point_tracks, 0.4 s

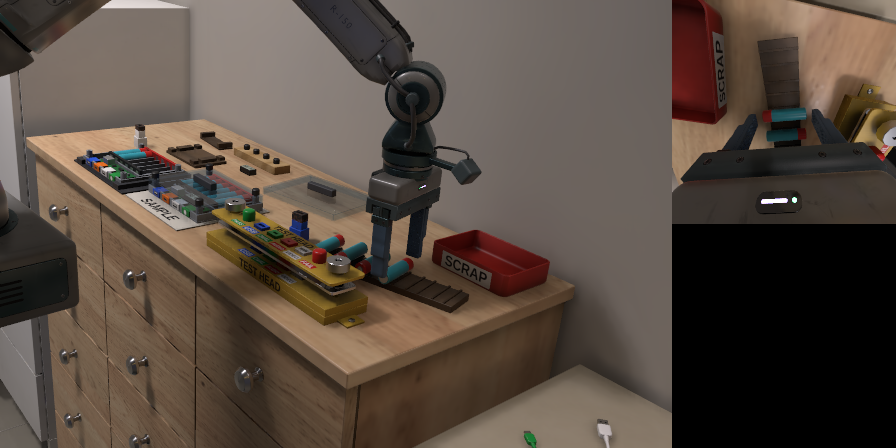R 83 45 1000, -7 93 37, -59 26 -77, 79. Base. Camera 1336, 7 -93 -36
0: (406.2, 171.3, 0.957)
1: (415.1, 246.1, 1.038)
2: (376.6, 267.4, 0.963)
base: (0.000, 0.000, 0.000)

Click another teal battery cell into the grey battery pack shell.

0: (406.1, 173.2, 0.957)
1: (404.9, 253.4, 1.018)
2: (388.0, 262.8, 0.985)
